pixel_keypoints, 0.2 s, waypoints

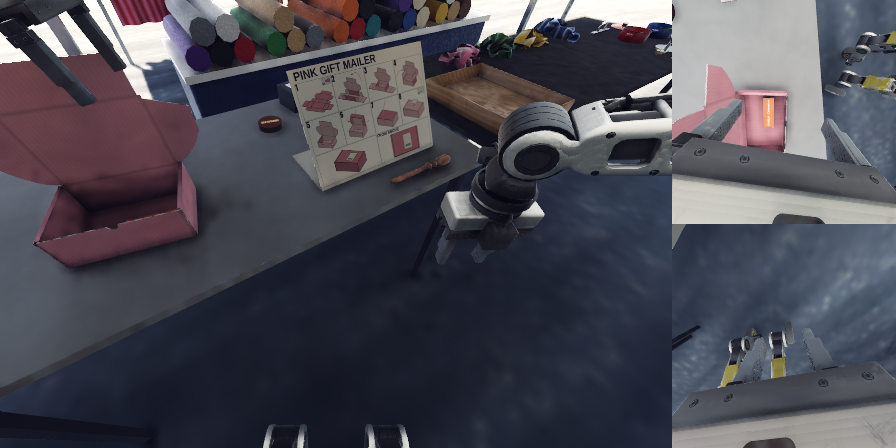R 201 50 434, 0 64 77, 100 -3 3, 50. L -345 -215 394, 20 61 77, 16 75 -64, 110. Base. Head 0 50. Camera 516, 0 -64 -77

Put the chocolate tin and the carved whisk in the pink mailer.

R655466508601544506644542505 L178129510249309508284255507 B530499472 E500499
